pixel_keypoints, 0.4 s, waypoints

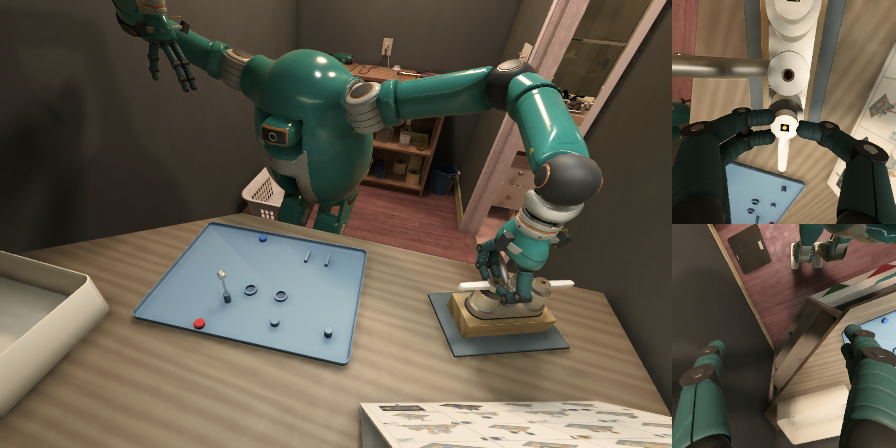R -442 -387 807, -6 78 62, 83 38 -40, 126, tips 0 -75 146, 12 74 147, -12 74 147. L 296 115 565, -8 74 66, 11 67 -74, 20, tips 0 21 129, 12 -16 130, -12 -16 130. Base. Camera 545, 7 -78 -63

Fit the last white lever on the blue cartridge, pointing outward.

R322205499320277499353292499 L682532519655605527649589507t500482492i500517490m500516490
